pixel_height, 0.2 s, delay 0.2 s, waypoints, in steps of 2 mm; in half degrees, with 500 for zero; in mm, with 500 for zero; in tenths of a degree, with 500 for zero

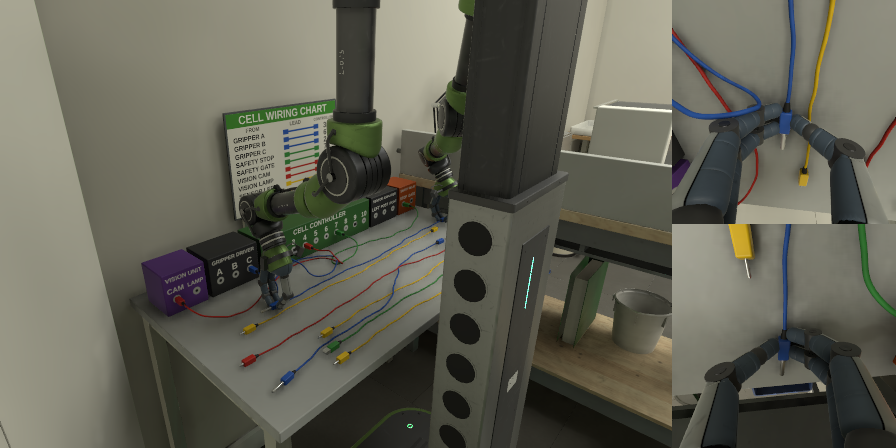R 376 580 1469, -2 100 8, -74 -7 67, 7, tips 0 -13 144, 12 11 146, -12 11 146. L -157 580 926, -8 100 1, 68 7 -73, 8, tips 0 14 144, 12 -11 146, -12 -11 146. Base. Camera 1397, -1 38 93, 100 2 0

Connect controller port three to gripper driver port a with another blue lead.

R441213415501500501493t500506497i500495498m500492497 L275295415501500501492t500490497i500507497m500508497 B500500500
